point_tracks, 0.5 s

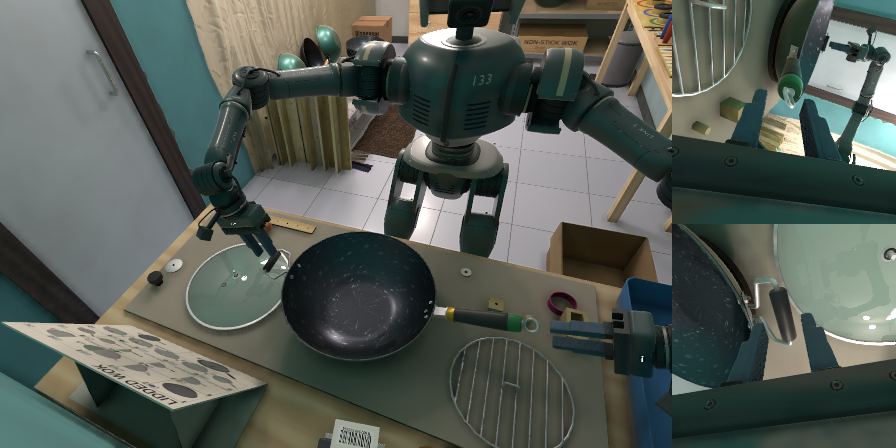R -167 62 842, 40 74 54, -83 4 56, 34. L 384 191 618, -81 4 58, -41 -76 -51, 34. Base. Camera 748, -10 -71 -69
0: (235.7, 210.6, 0.777)
1: (272.2, 249.6, 0.826)
2: (255.5, 249.5, 0.857)
10: (651.0, 345.1, 0.548)
11: (557.1, 324.6, 0.604)
12: (559.9, 343.5, 0.631)
base: (0.000, 0.000, 0.000)

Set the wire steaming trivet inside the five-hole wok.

0: (235.7, 210.9, 0.777)
1: (272.2, 249.8, 0.827)
2: (255.5, 249.7, 0.857)
10: (629.0, 348.7, 0.530)
11: (538.1, 333.2, 0.621)
12: (546.8, 366.0, 0.610)
base: (0.000, 0.000, -0.001)
